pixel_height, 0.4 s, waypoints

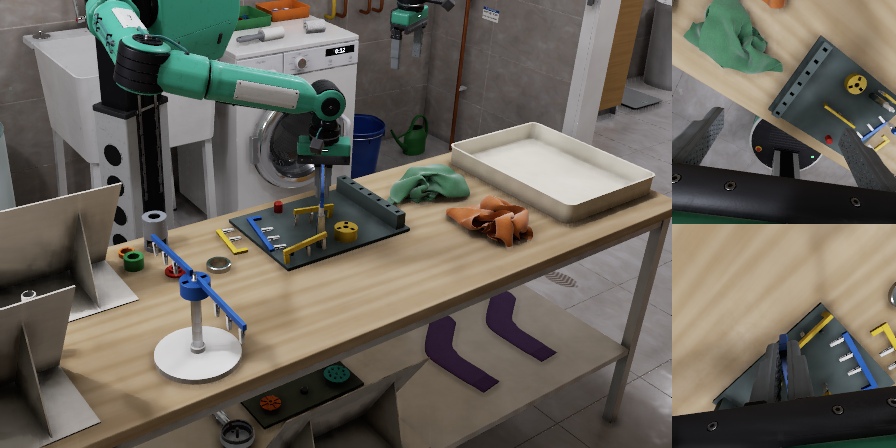R 4 798 1609, 0 100 -1, -100 0 -2, 7. L 197 601 1961, 0 100 0, -50 0 -87, 110. Base. Camera 1017, 2 48 88, 100 -4 0

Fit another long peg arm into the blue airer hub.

R282202244499547500493 L405057416 B500500500
